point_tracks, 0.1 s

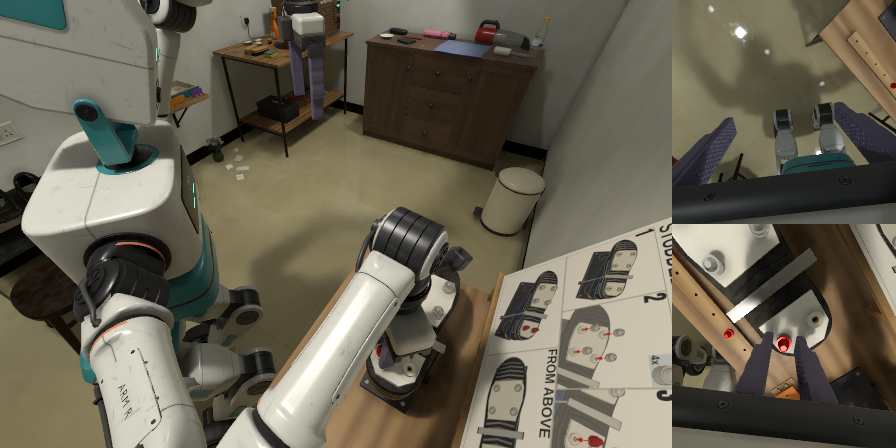R 76 204 493, 0 71 70, 24 68 -69, 28. L -63 -276 676, 0 72 70, 36 65 -67, 128. Base. Camera 660, 0 -72 -70
0: (391.2, 310.6, 0.409)
1: (376.7, 334.5, 0.510)
2: (387.0, 363.1, 0.477)
10: (302.7, 38.0, 0.593)
11: (317.5, 112.8, 0.627)
12: (297.8, 87.8, 0.726)
base: (0.000, 0.000, 0.000)

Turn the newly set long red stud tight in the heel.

0: (391.1, 310.8, 0.410)
1: (375.6, 336.8, 0.508)
2: (387.9, 360.7, 0.480)
10: (302.6, 38.0, 0.593)
11: (317.5, 112.8, 0.627)
12: (297.7, 87.8, 0.726)
